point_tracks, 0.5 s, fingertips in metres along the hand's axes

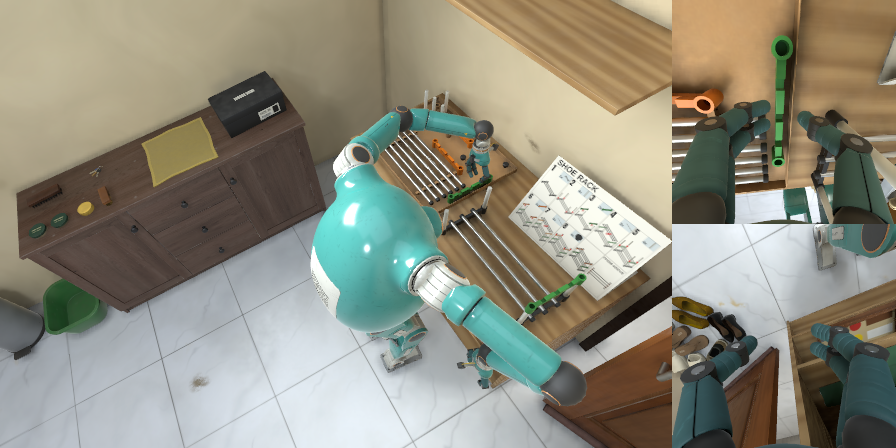R 488 508 1365, 12 52 85, -13 -84 53, 59, tips 0 -39 145, 12 37 146, -12 37 146. L 572 -192 1591, 19 61 77, 42 65 -63, 30, tips 0 24 145, 12 -23 146, -12 -23 147. Base. Camera 2115, -14 -53 -84
0: (482.6, 361.8, 1.263)
1: (479.6, 381.4, 1.344)
2: (472.2, 357.8, 1.386)
3 thumb: (0.000, -0.039, 0.145)
4 index: (0.012, 0.037, 0.146)
5 middle: (-0.012, 0.037, 0.146)
10: (479.2, 153.3, 1.499)
11: (480.6, 179.1, 1.575)
12: (472.6, 172.1, 1.606)
13 thumb: (0.000, 0.024, 0.145)
14 index: (0.012, -0.023, 0.146)
15 middle: (-0.012, -0.023, 0.147)
base: (0.000, 0.000, 0.000)

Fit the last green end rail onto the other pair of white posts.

0: (482.5, 361.9, 1.263)
1: (479.5, 381.4, 1.343)
2: (472.1, 357.7, 1.386)
4 index: (0.012, 0.038, 0.146)
5 middle: (-0.012, 0.038, 0.146)
10: (478.3, 156.9, 1.517)
11: (479.6, 182.2, 1.593)
12: (471.7, 175.2, 1.625)
